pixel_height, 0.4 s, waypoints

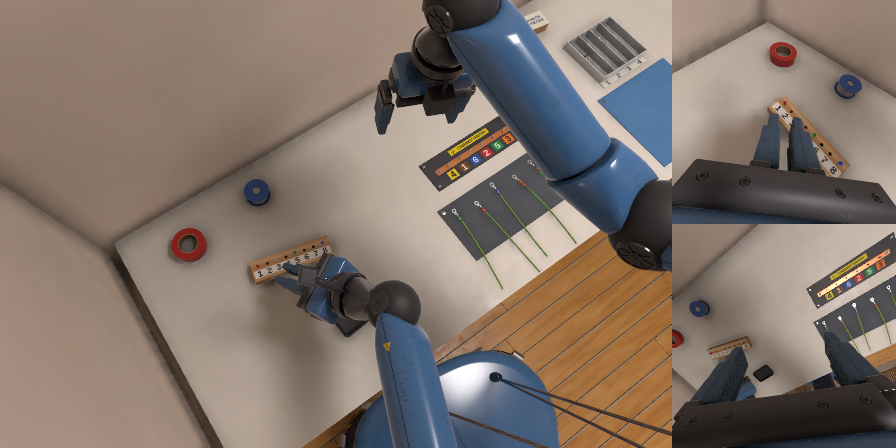R 116 604 390, -5 100 3, 98 4 20, 94. L -80 802 202, -71 61 35, 44 0 90, 15. Camera 876, 0 94 35, 100 0 0

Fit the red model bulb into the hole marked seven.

R415116272 L257262049
